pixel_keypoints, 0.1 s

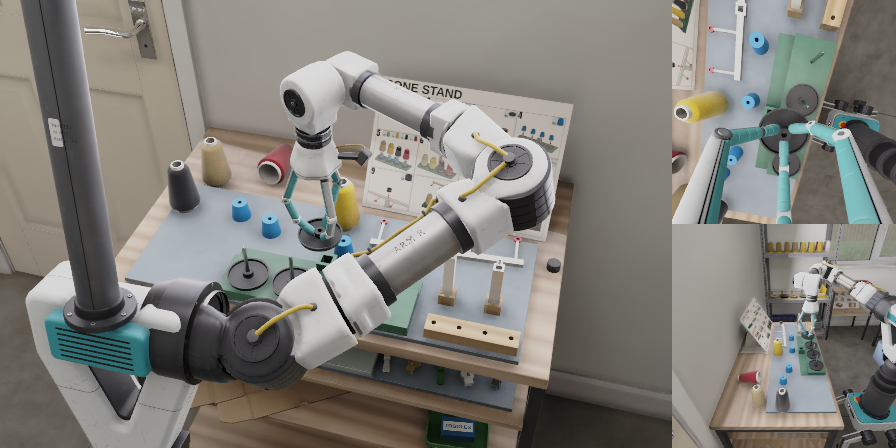R -28 10 1390, 4 73 68, -57 58 -58, 15, tips 0 -13 199, 12 7 199, -13 8 200. Base. Camera 1103, -4 -74 -68

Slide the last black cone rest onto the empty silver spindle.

R514437469519509467513520473t500508497i489494496m511493496 B500500500
